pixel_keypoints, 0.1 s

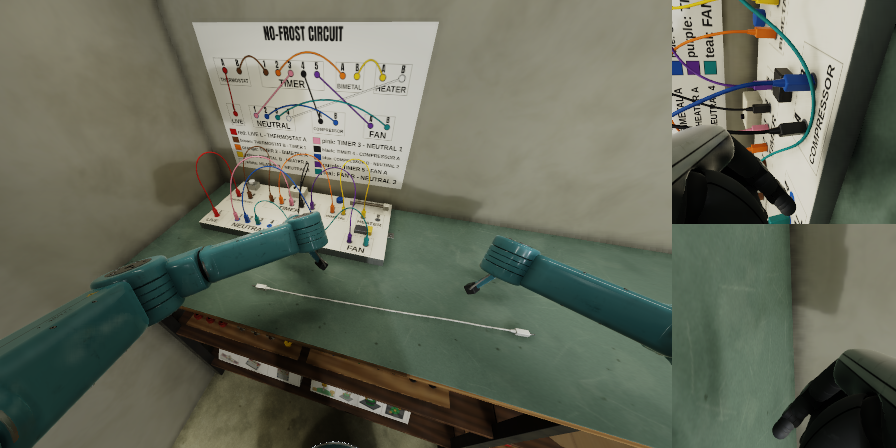R 443 120 546, 70 62 37, 19 -65 73, 14, tips 15 26 125, 15 67 125, 7 43 74. L -160 41 634, -69 44 57, -19 65 -73, 14, tips 15 -27 124, 15 -67 125, 7 -44 74. Base. Camera 524, 0 -75 -66

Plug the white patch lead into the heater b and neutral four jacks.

R658529500683582495675562505t501500500i500501500m500500500 L469492500441527500445514500t499500500i500499500m500500500 B497500500
